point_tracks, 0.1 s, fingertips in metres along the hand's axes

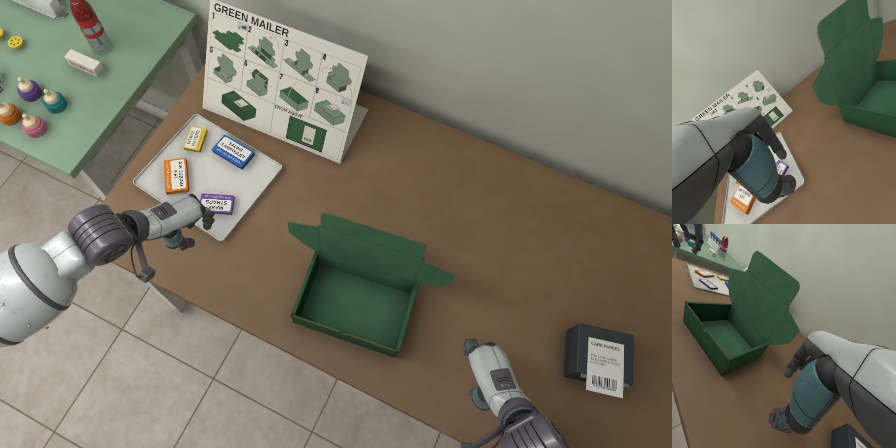R 266 289 1056, -2 26 96, -8 -96 26, 37, tips 21 18 153, 21 98 154, 9 54 93. L -300 19 1170, 8 32 94, -65 73 -19, 16, tips 22 -32 153, 23 -84 155, 9 -54 93. Base. Camera 1260, 0 -40 -92
0: (489.7, 371.2, 0.940)
1: (473.4, 386.3, 1.048)
2: (469.1, 356.1, 1.063)
3 thumb: (0.021, 0.018, 0.153)
4 index: (0.021, 0.098, 0.154)
5 middle: (0.009, 0.054, 0.093)
10: (176.2, 212.8, 1.056)
11: (190.3, 237.9, 1.166)
12: (202.2, 225.5, 1.173)
13 thumb: (0.022, -0.032, 0.153)
14 index: (0.023, -0.084, 0.155)
15 middle: (0.009, -0.054, 0.093)
base: (0.000, 0.000, 0.000)

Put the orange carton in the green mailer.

0: (493.1, 375.0, 0.939)
1: (476.6, 389.8, 1.047)
2: (471.9, 359.4, 1.062)
3 thumb: (0.021, 0.019, 0.153)
4 index: (0.021, 0.097, 0.154)
10: (148.0, 201.6, 1.062)
11: (164.9, 227.2, 1.172)
12: (174.0, 213.2, 1.181)
14 index: (0.023, -0.083, 0.155)
